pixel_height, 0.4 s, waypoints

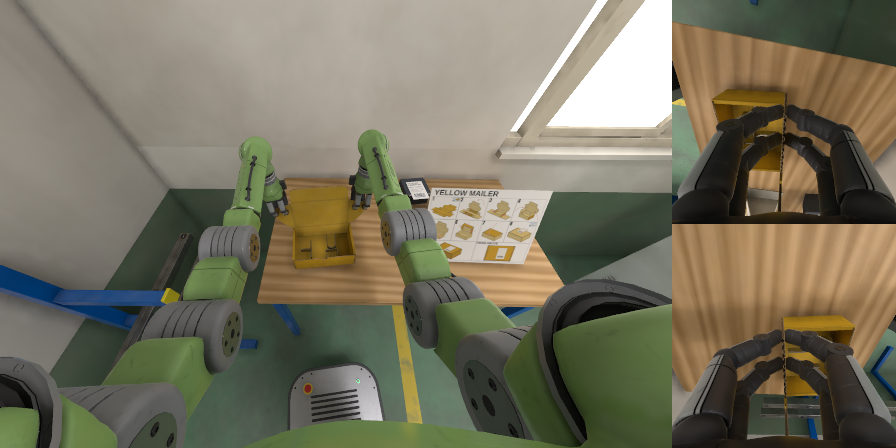R 85 637 573, -10 99 -3, 10 -2 -99, 0, tips 18 -7 144, 18 6 143, -18 7 144, -18 -7 144. L -202 637 543, 11 99 -1, -13 2 99, 0, tips 19 8 145, 18 -6 145, -18 -7 145, -18 6 145. Base. Head -7 53. Camera 821, 0 80 60, 100 0 0

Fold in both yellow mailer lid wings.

R357207185502557500500t500520488i500471482m500469480r500531479 L282213185502445501500t500478487i500530481m500531480r500468479 B500500500
